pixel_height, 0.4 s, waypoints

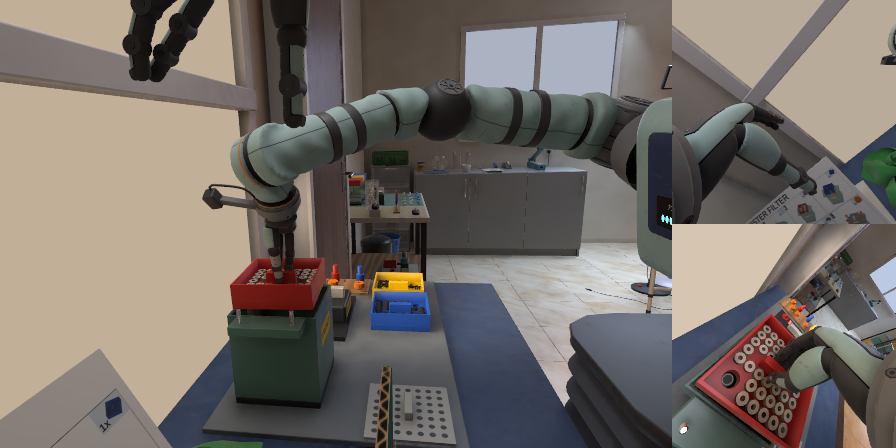R -96 211 614, -3 100 -8, 13 9 99, 8, tips 13 29 104, 20 49 105, 5 49 105. L -72 -31 274, -33 94 5, 93 34 -14, 81, tips 13 10 103, 18 -89 104, 3 -90 105. Base. Camera 413, -1 22 98, 100 4 0

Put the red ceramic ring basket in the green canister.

R281279189499501500492t500509498i499495498m500494497 L222087444500500500500 B500500500
